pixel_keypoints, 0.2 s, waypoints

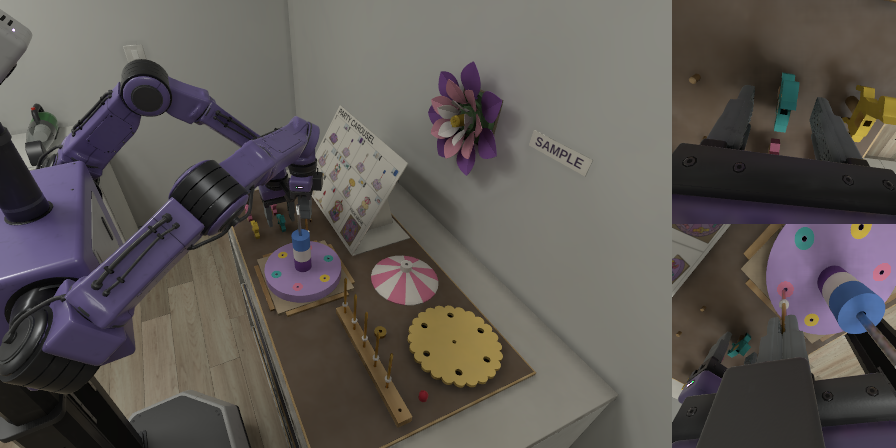R -78 -30 978, 0 78 63, -11 62 -77, 5. L -166 -16 1145, 1 78 63, -92 25 -29, 57. Camera 755, -1 -78 -63

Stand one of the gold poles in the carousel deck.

R466427503469483500468489506 L440440500
